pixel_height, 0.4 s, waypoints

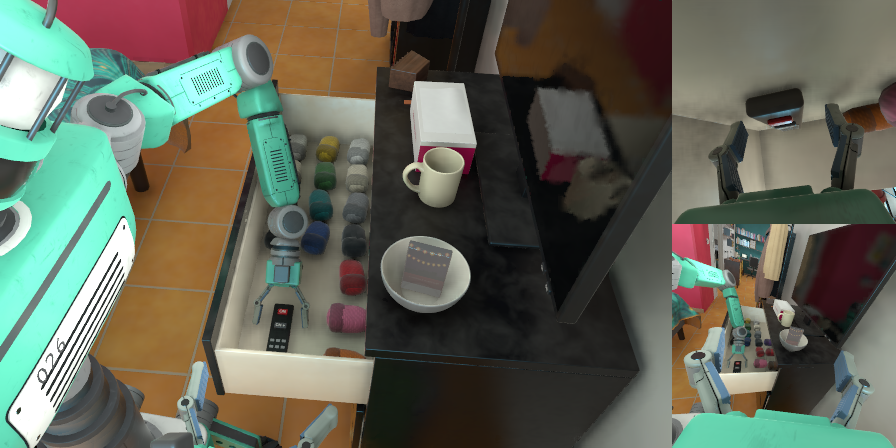R -53 508 250, 34 9 94, 94 -4 -34, 116. L -90 1022 653, -5 67 -74, 100 -1 -7, 90. Base. Camera 1039, 2 73 68, 100 -3 0

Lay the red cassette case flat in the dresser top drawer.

R266387531500500500500 L279317033501500501499 B500500500
